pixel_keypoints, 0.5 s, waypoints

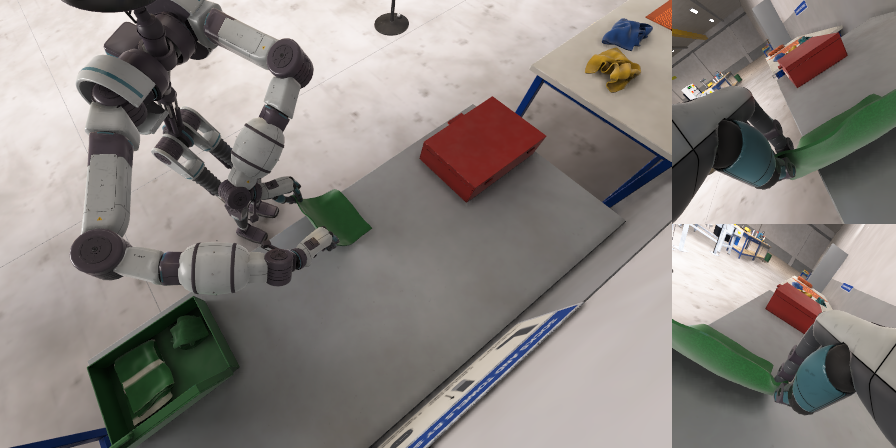R -30 71 1118, 29 19 94, 72 -69 -8, 0, tips 21 50 153, 28 67 156, 6 53 151. L -153 -98 1221, 36 26 90, -77 63 13, 0, tips 23 -50 154, 33 -66 156, 5 -58 153. Base. Camera 1988, -7 -42 -90

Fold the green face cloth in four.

R470535515481544513485538513t505532486i501474488m501496497 L436456512451474511455469510t503466485i495523489m501508495 B500500500
